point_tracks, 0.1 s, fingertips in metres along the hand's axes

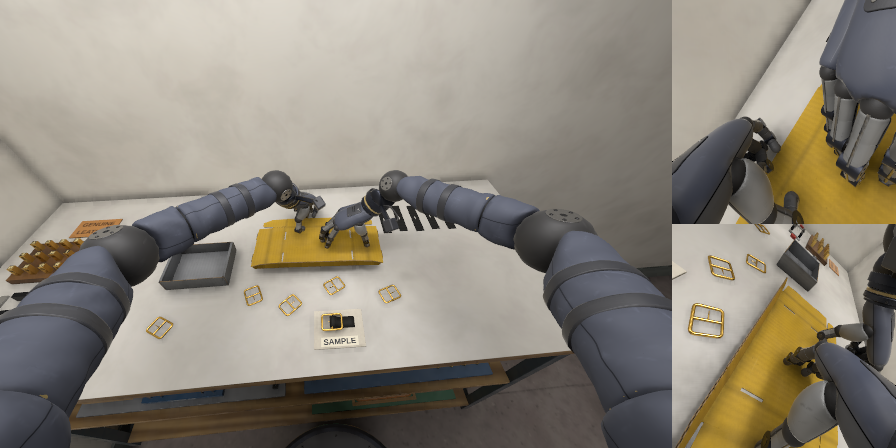R 31 55 739, -1 68 73, -100 -1 0, 96, tips 15 -9 124, 21 102 125, 1 115 123, -13 102 122, -28 101 104. L -84 0 798, -3 74 67, -43 60 -68, 33, tips 16 -13 109, 16 -80 110, 7 -43 75, -10 -40 66, -22 -39 60. Base. Head 0 46. Camera 581, 0 -70 -72
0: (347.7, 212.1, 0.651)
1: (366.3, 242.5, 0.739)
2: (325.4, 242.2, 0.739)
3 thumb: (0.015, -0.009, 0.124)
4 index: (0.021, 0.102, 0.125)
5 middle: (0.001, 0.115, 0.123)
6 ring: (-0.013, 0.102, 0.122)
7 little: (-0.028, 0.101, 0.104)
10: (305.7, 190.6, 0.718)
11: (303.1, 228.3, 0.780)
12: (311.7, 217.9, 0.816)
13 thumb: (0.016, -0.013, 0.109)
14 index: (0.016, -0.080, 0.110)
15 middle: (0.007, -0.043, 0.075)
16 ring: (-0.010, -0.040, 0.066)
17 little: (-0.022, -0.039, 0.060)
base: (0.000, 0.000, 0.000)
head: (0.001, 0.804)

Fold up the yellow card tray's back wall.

0: (347.6, 220.0, 0.672)
1: (366.0, 248.7, 0.756)
2: (329.1, 249.5, 0.759)
3 thumb: (0.015, 0.007, 0.127)
4 index: (0.021, 0.095, 0.127)
5 middle: (0.004, 0.102, 0.125)
7 little: (-0.028, 0.100, 0.104)
10: (305.9, 191.0, 0.718)
11: (303.3, 228.6, 0.781)
12: (311.9, 218.2, 0.817)
16 ring: (-0.010, -0.040, 0.067)
17 little: (-0.021, -0.039, 0.060)
